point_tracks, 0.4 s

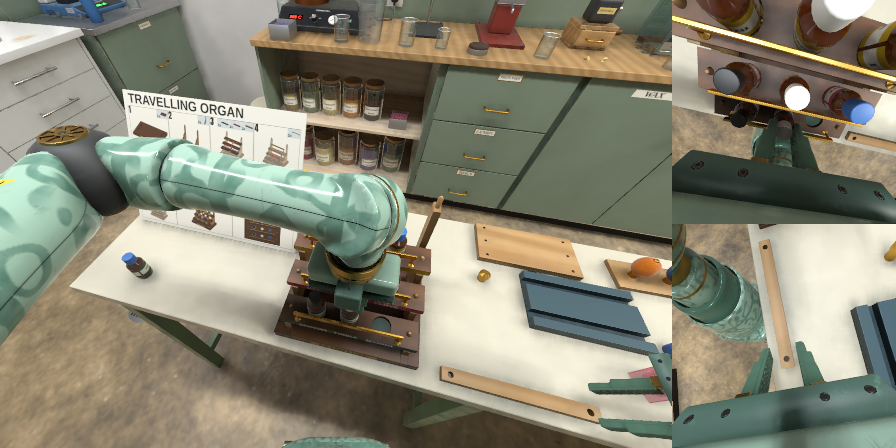R 390 262 383, -46 48 75, 24 -74 62, 33. L 23 124 421, 1 64 77, 97 17 -15, 19. Base. Head 0 50. Camera 518, 0 -64 -77
0: (739.6, 408.7, 0.293)
1: (614.1, 427.9, 0.366)
2: (599.3, 384.4, 0.400)
10: (353.6, 260.8, 0.328)
11: (362.2, 304.0, 0.418)
12: (337.7, 298.7, 0.423)
base: (0.000, 0.000, 0.000)
head: (0.000, 0.871)

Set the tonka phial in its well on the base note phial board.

0: (739.5, 408.7, 0.293)
1: (614.0, 427.9, 0.366)
2: (599.3, 384.4, 0.400)
10: (352.8, 264.9, 0.335)
11: (355.5, 305.2, 0.426)
12: (343.2, 302.5, 0.429)
